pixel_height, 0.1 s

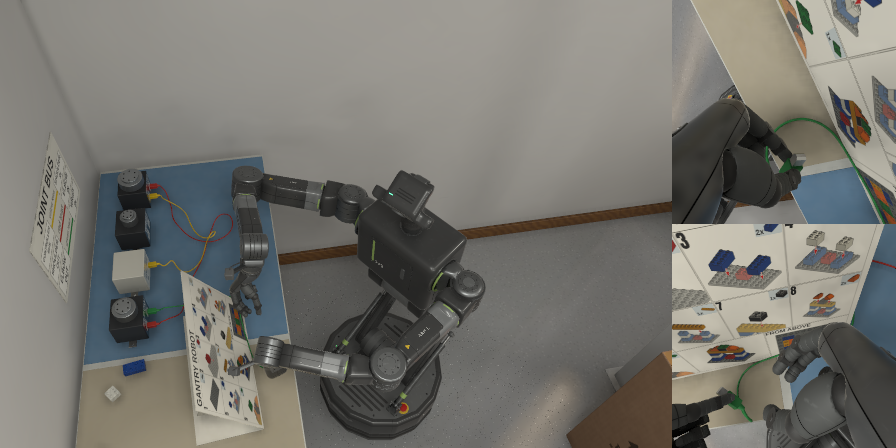R -197 1449 784, 38 76 -53, -77 58 28, 31, tips 15 24 124, 24 70 125, 6 70 125, -10 40 66, -21 39 60. L -156 1542 696, -27 60 75, -37 -78 50, 1, tips 16 -36 124, 16 -59 125, 7 -45 63, -10 -43 56, -22 -42 51. Base. Camera 1652, 3 79 61, 100 -3 0

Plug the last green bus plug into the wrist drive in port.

R254315197500500500499t500500500i500500500m500500500r499500500l500500500 L263352113509482497499t503480492i503519493m500501501r500500500l500500500 B500500500
